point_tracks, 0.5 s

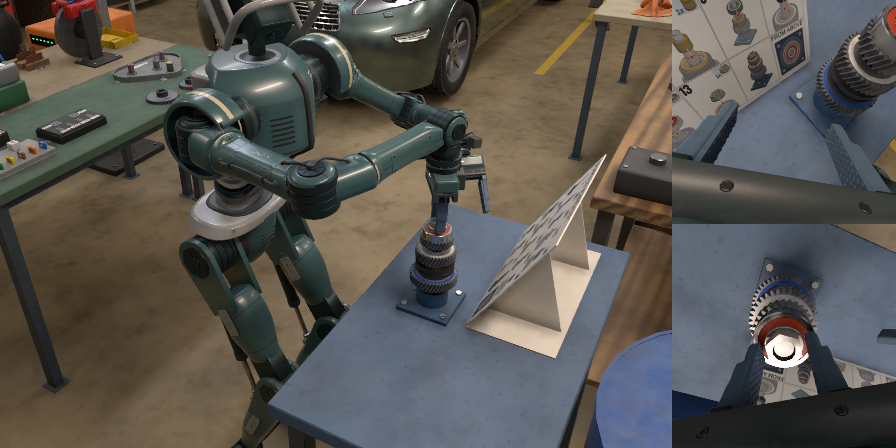R 211 -8 1370, 1 85 53, -4 -53 84, 40. L 294 -33 1511, 12 97 -20, -99 9 -13, 86. Base. Camera 1756, -1 -84 -54
0: (441.6, 167.1, 1.306)
1: (439.9, 226.8, 1.345)
2: (434.9, 211.3, 1.396)
10: (456.0, 158.2, 1.535)
11: (441.7, 210.6, 1.504)
12: (486.5, 206.4, 1.517)
base: (0.000, 0.000, 0.000)

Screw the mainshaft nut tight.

0: (441.5, 167.1, 1.306)
1: (439.2, 224.6, 1.352)
2: (435.4, 213.3, 1.389)
10: (455.9, 158.2, 1.535)
11: (441.6, 210.6, 1.504)
12: (486.4, 206.4, 1.517)
